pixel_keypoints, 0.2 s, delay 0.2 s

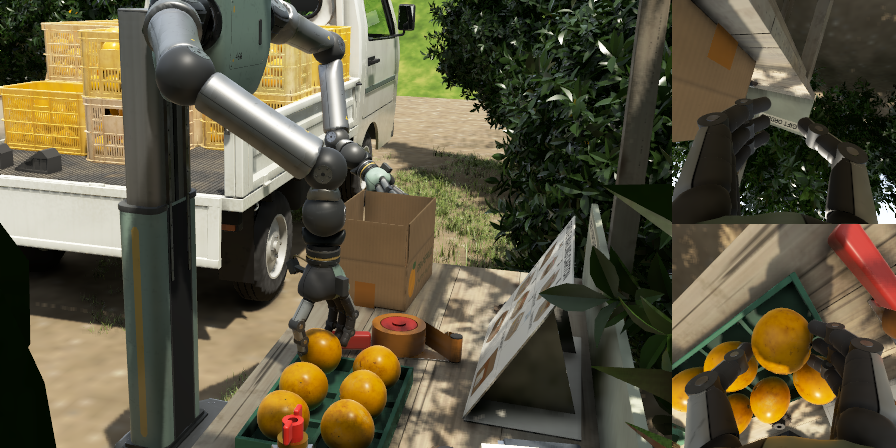R -27 207 1405, -3 96 28, 71 -18 68, 68, tips 0 -45 145, 23 35 146, 0 41 147, -23 34 146. L 187 -48 2163, 59 64 -49, 63 2 77, 32, tips 0 25 144, 23 -23 146, 0 -24 147, -23 -24 146. Base. Camera 683, 3 -96 -28

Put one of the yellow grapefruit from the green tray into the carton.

R497503513475602516505592507t500522496i500489498m500482498r500491499 L540433500573473501560472498t500500500i500500500m500500500r500500500 B500500500
